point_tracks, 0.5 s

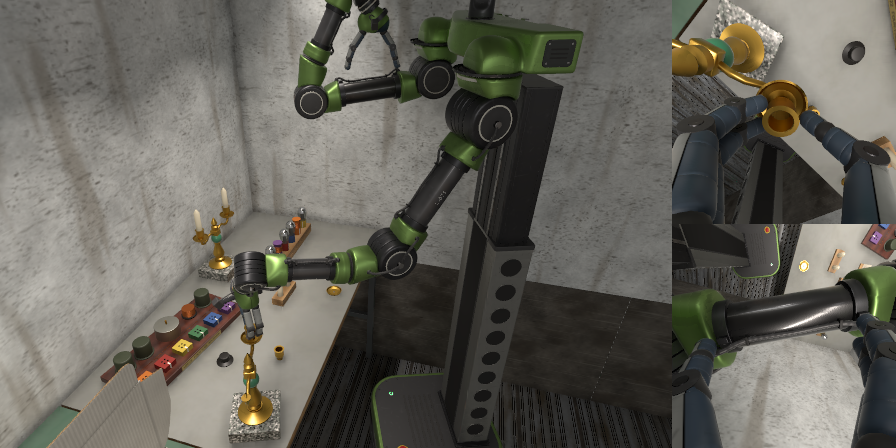R 108 -478 1335, 1 87 49, -100 4 -5, 126, tips 0 -75 146, 12 74 147, -12 74 147. L -225 271 1175, 1 87 49, -48 -43 77, 30, tips 0 24 145, 12 -23 147, -12 -23 146. Base. Camera 1854, -1 -87 -49
0: (372.5, 18.4, 1.276)
1: (395.5, 61.9, 1.339)
2: (346.8, 63.0, 1.331)
3: (0.000, -0.075, 0.146)
4: (0.012, 0.074, 0.147)
5: (-0.012, 0.074, 0.147)
10: (244.3, 289.8, 1.116)
11: (246.1, 320.7, 1.194)
12: (252.4, 332.1, 1.156)
13: (0.000, 0.024, 0.145)
14: (0.012, -0.023, 0.147)
15: (-0.012, -0.023, 0.146)
base: (0.000, 0.000, 0.000)

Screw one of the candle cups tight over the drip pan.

0: (372.6, 18.3, 1.276)
1: (395.6, 61.9, 1.339)
2: (346.8, 63.0, 1.332)
10: (244.4, 290.0, 1.116)
11: (242.5, 322.6, 1.188)
12: (256.2, 330.6, 1.161)
14: (0.012, -0.024, 0.146)
